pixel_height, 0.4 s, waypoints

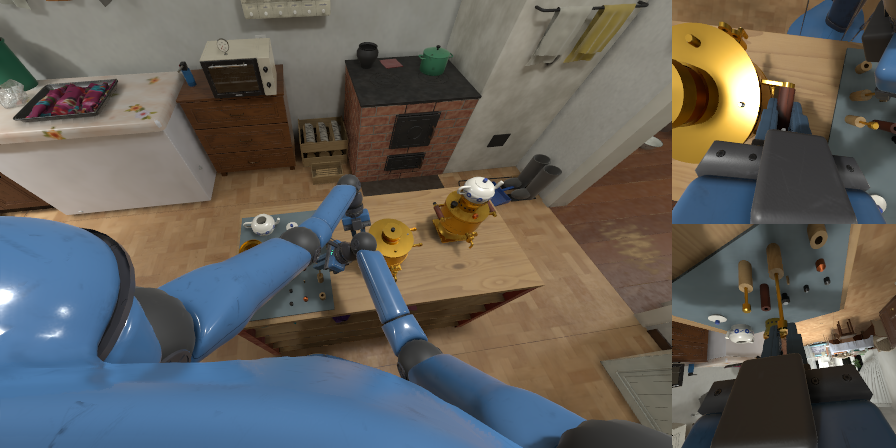R -61 784 365, -63 77 9, -13 0 -99, 12. L 91 777 447, 22 85 -48, -98 17 -14, 21. Base. Head 14 56. Camera 945, 0 83 56, 100 0 0

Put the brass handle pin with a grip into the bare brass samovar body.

R330264177521486509488 L360242168500500500479 B500500500
